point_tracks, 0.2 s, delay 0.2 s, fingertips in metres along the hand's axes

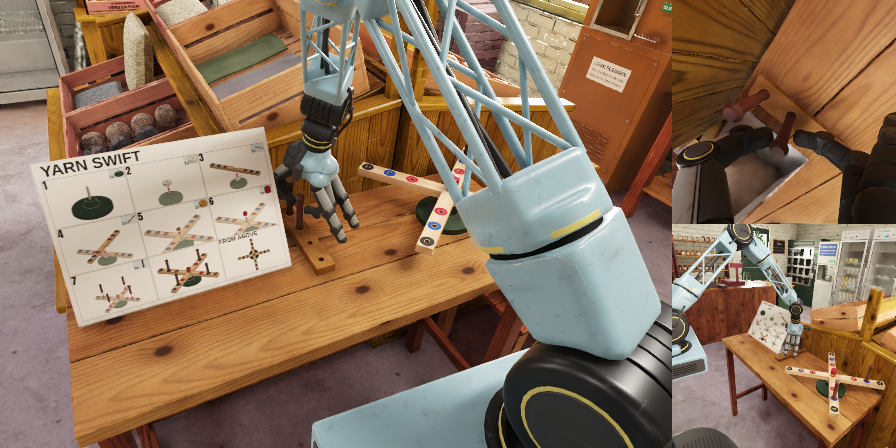R -83 -37 1055, -24 70 67, 85 49 -21, 23, tips 0 -25 157, 30 125 157, 0 21 159, -30 125 157. Base. Camera 705, 6 -78 -62
0: (309.4, 165.3, 0.975)
1: (290.9, 202.1, 1.060)
2: (306.6, 211.1, 1.051)
3 thumb: (0.000, -0.025, 0.157)
4 index: (0.030, 0.125, 0.157)
5 middle: (0.000, 0.021, 0.159)
6 ring: (-0.030, 0.125, 0.157)
base: (0.000, 0.000, 0.000)

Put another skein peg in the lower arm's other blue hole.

0: (309.4, 166.3, 0.976)
1: (292.1, 203.5, 1.061)
2: (305.6, 211.3, 1.054)
3 thumb: (0.000, -0.022, 0.156)
4 index: (0.030, 0.123, 0.158)
5 middle: (0.000, 0.016, 0.158)
6 ring: (-0.030, 0.123, 0.158)
